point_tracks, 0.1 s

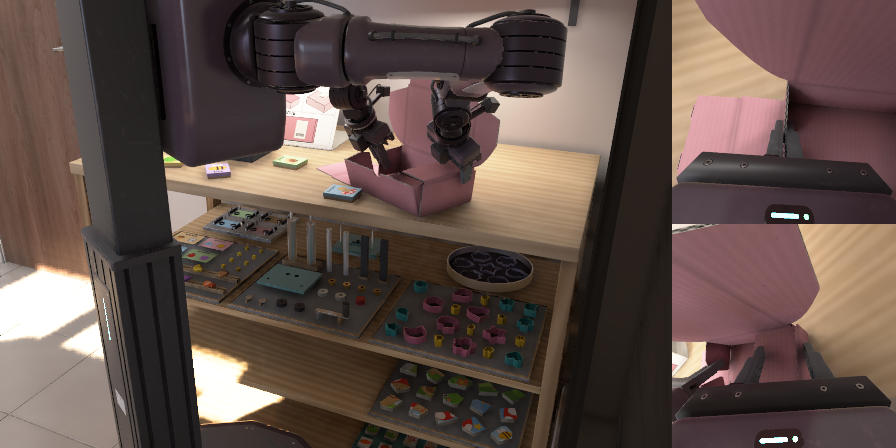R 250 -118 1318, 21 44 87, 55 68 -48, 55. L 114 -145 1488, 42 65 64, 61 32 -73, 2. Base. Camera 506, 0 -92 -40
0: (452.0, 133.9, 1.214)
1: (443.3, 155.2, 1.336)
2: (466.4, 178.1, 1.300)
10: (363.3, 123.3, 1.411)
11: (386.4, 162.5, 1.480)
12: (380.1, 160.2, 1.496)
base: (0.000, 0.000, 0.000)

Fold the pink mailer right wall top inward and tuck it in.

0: (445.4, 135.5, 1.229)
1: (440.9, 162.2, 1.347)
2: (465.5, 181.2, 1.305)
10: (363.5, 124.5, 1.412)
11: (386.0, 164.1, 1.480)
12: (380.4, 162.0, 1.495)
